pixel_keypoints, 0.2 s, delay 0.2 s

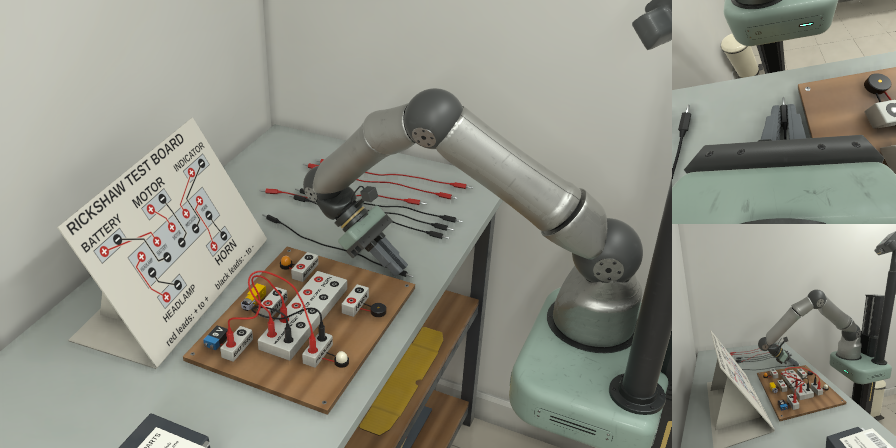R 124 85 1701, 68 73 -3, -55 48 -69, 10. Camera 1048, -2 -83 -56

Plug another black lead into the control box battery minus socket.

R528448447567518459563526463
